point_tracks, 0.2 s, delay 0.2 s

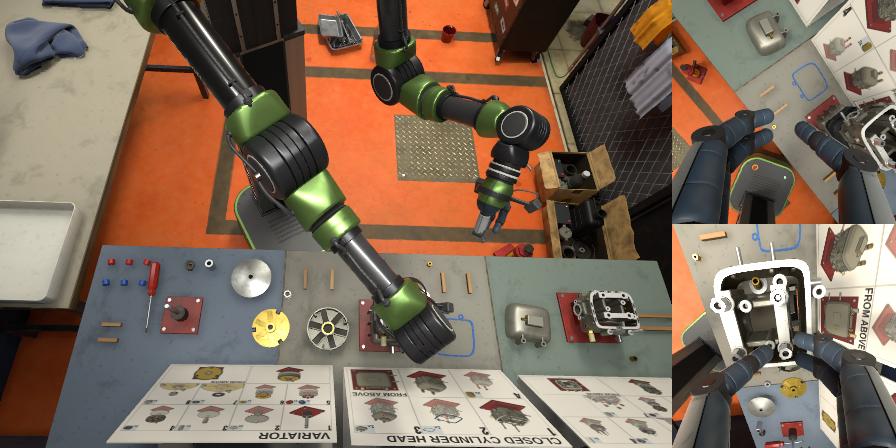R 132 194 829, -3 41 91, -5 91 -41, 22, tips 0 -20 146, 12 19 147, -12 19 147. L 336 15 850, 14 67 73, -67 61 -43, 21, tips 0 20 146, 12 -18 146, -12 -18 146. Base. Camera 1080, 4 -41 -91
0: (407.5, 300.4, 0.720)
1: (395.9, 303.1, 0.838)
2: (396.2, 322.4, 0.821)
3: (0.000, -0.020, 0.146)
4: (0.012, 0.019, 0.147)
5: (-0.012, 0.019, 0.147)
10: (495.0, 190.2, 0.763)
11: (481.7, 235.7, 0.841)
12: (490.8, 224.4, 0.859)
13: (0.000, 0.020, 0.146)
14: (0.012, -0.018, 0.146)
15: (-0.012, -0.018, 0.146)
base: (0.000, 0.000, 0.000)

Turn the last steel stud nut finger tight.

0: (405.6, 305.4, 0.714)
1: (397.1, 308.2, 0.831)
2: (391.1, 326.4, 0.815)
10: (495.2, 190.1, 0.763)
11: (481.8, 235.6, 0.841)
12: (490.9, 224.3, 0.859)
13: (0.000, 0.019, 0.145)
15: (-0.012, -0.018, 0.147)
